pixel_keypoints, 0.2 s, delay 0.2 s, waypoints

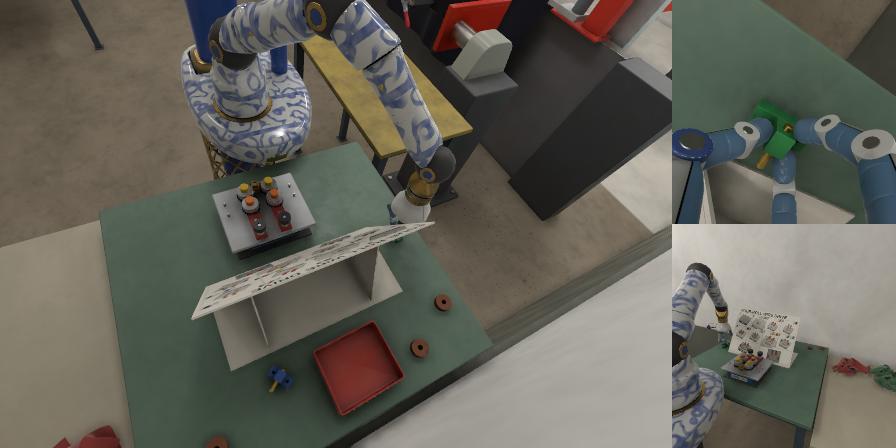R 162 16 827, -12 52 84, 47 78 -41, 18, tips 0 -18 146, 15 8 145, -14 8 146. Base. Camera 725, 12 -51 -85

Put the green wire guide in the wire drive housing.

R577462482560498480565508487t500506498i494497498m506496497
